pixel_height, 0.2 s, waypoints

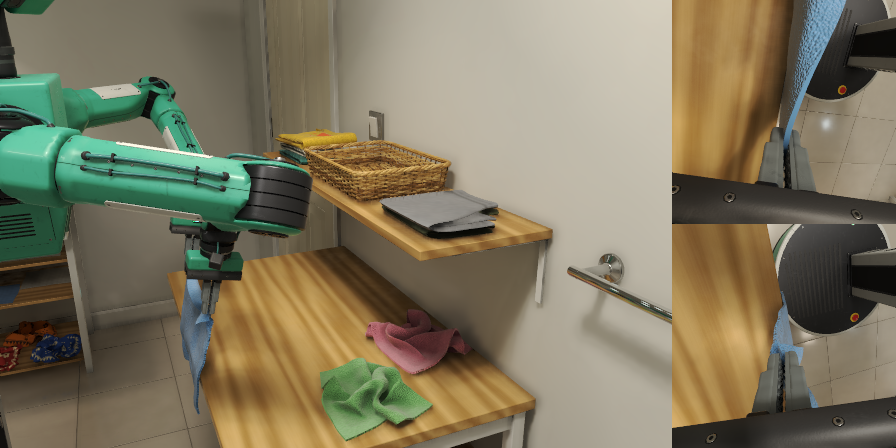R -282 531 1119, -21 98 -1, -91 -20 -35, 4. L -372 513 1344, -17 98 -15, -91 -21 -36, 3. Base. Camera 679, -1 30 95, 100 2 0

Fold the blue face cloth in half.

R221307141500500498499 L202262158500500498497 B500500500
